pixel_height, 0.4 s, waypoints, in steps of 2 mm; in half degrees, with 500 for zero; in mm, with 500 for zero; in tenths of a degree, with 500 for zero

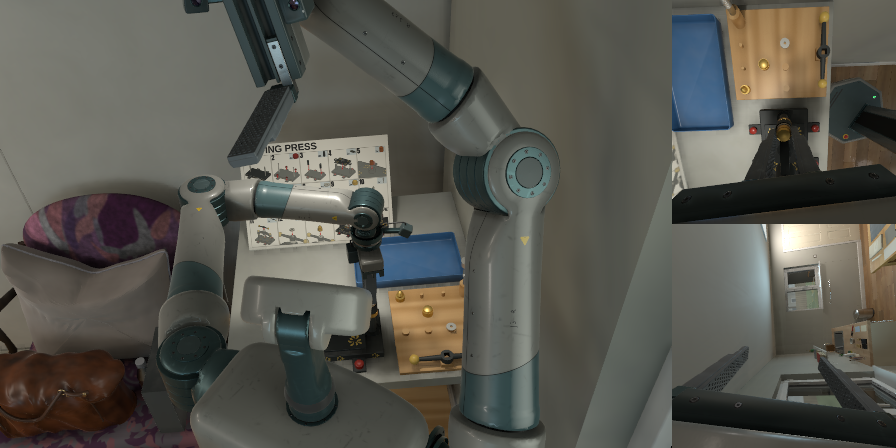R -107 216 422, -15 -9 -98, 22 97 -12, 128. L -4 1106 1007, -1 100 0, 15 0 -99, 27. Base. Camera 2119, -5 66 75, 100 7 0

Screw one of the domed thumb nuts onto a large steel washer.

R211070952 L369293506500476500515 B500500500
